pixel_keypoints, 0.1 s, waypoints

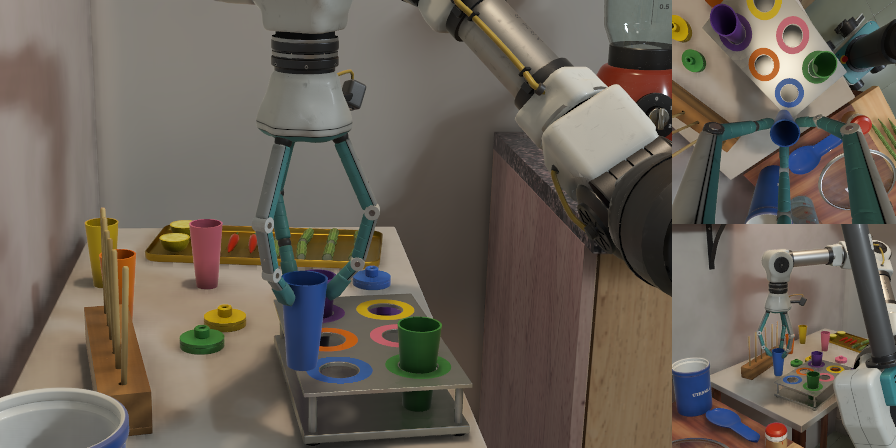R -31 58 1042, -2 96 27, 45 25 -85, 36, tips 0 -23 199, 22 13 199, -21 13 199. Camera 1301, 1 -96 -28

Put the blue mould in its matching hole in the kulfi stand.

R499399528489572521508590534t500512497i482489494m516491495
